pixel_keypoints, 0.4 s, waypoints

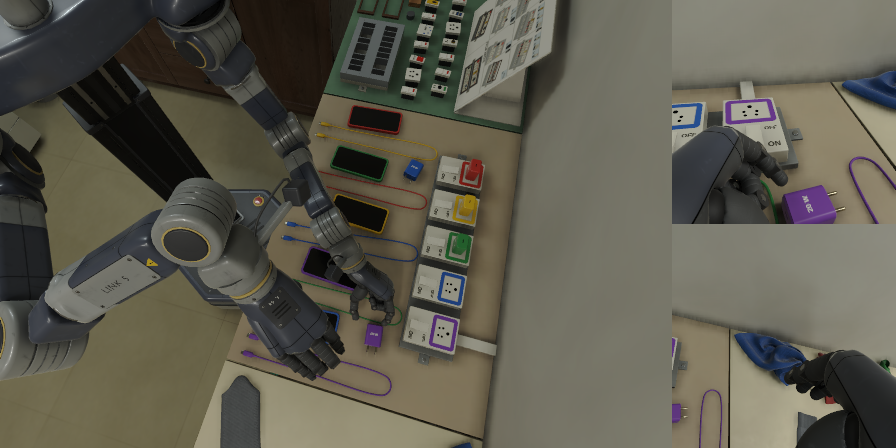R -40 138 528, 4 36 93, 69 67 -28, 96, tips 15 -12 123, 21 106 124, 4 106 125, -13 107 122, -28 104 102. L 79 212 837, -9 87 49, -98 -17 11, 32, tips 15 -14 124, 15 -79 126, 6 -44 74, -10 -40 66, -22 -39 60. Base. Camera 920, -4 -36 -93

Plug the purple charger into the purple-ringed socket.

R460624500 L546596525529653523548659524t500500501i500500500m500500501r500500500l500500500 B500500500
